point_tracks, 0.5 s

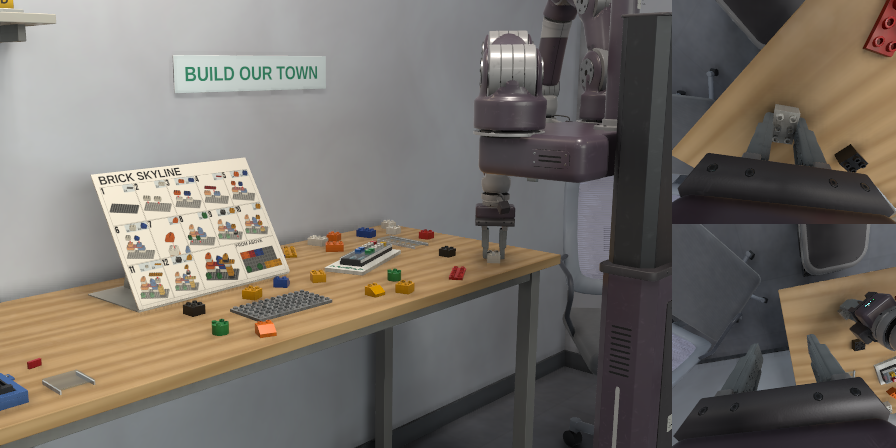R 532 -126 2104, 1 98 19, -71 14 -69, 63. L 395 73 2025, 0 98 19, -99 -3 15, 30. Base. Camera 1261, -1 -98 -19
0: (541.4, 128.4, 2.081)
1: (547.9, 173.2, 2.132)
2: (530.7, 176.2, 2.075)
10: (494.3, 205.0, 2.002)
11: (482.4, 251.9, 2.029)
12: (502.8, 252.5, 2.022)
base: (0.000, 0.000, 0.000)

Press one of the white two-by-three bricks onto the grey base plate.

0: (541.4, 128.3, 2.081)
1: (547.9, 173.1, 2.132)
2: (530.7, 176.2, 2.075)
10: (492.5, 195.4, 1.993)
11: (486.8, 242.9, 2.018)
12: (494.9, 243.0, 2.015)
